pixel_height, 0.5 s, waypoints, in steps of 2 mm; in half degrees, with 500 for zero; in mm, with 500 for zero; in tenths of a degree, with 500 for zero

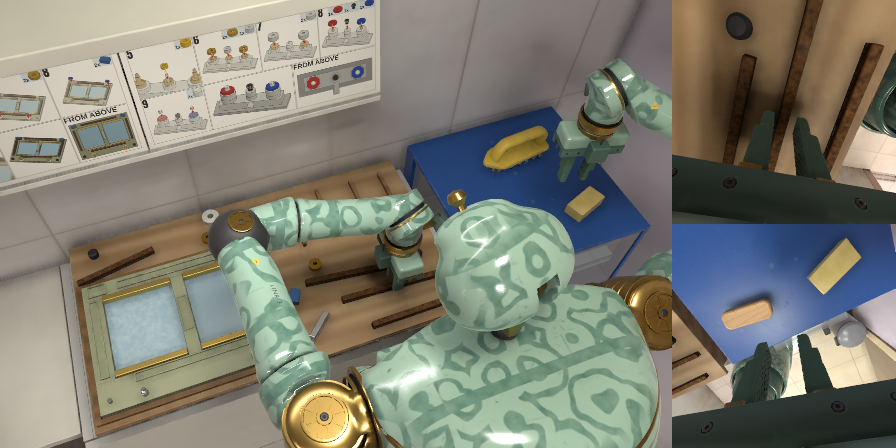R 452 878 764, 0 100 0, 99 0 11, 28. L 127 1047 635, 0 100 0, 32 0 -95, 21. Base. Camera 1938, 1 81 59, 100 -1 0

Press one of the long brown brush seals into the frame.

R572172530 L394281439500500500500 B500500500
